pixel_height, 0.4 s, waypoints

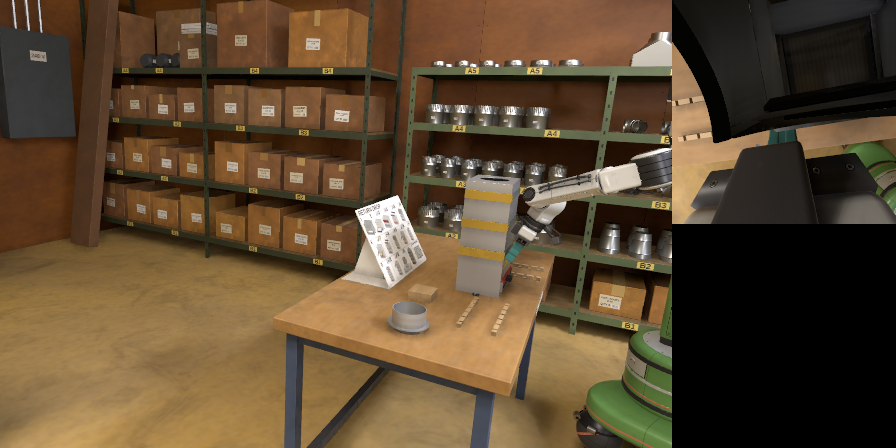R 603 452 1569, -38 90 20, 47 0 88, 0. Base. Camera 604, 1 22 97, 100 -4 0

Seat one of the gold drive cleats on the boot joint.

R513256155500500500501 B500500500
